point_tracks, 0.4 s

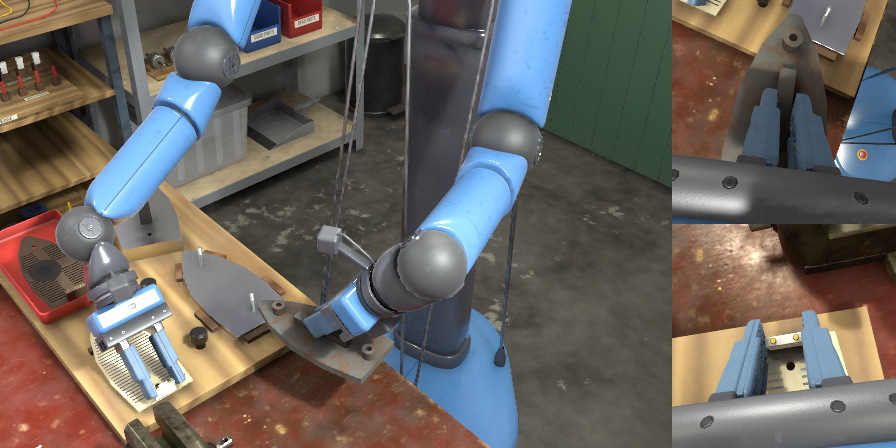R -230 211 1058, 47 88 -2, -76 39 -51, 31. L -18 124 1027, -55 36 76, 58 -49 65, 14. Base. Camera 1623, -1 -81 -59
0: (120.1, 301.4, 1.061)
1: (178.3, 372.0, 1.071)
2: (144.7, 391.0, 1.045)
10: (375.2, 292.0, 0.936)
11: (328.3, 311.9, 1.038)
12: (312.9, 326.9, 1.016)
base: (0.000, 0.000, 0.000)

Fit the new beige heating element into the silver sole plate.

0: (117.8, 292.1, 1.052)
1: (173.5, 365.1, 1.060)
2: (145.9, 380.5, 1.039)
10: (376.0, 290.2, 0.935)
11: (325.8, 313.1, 1.032)
12: (316.5, 322.1, 1.019)
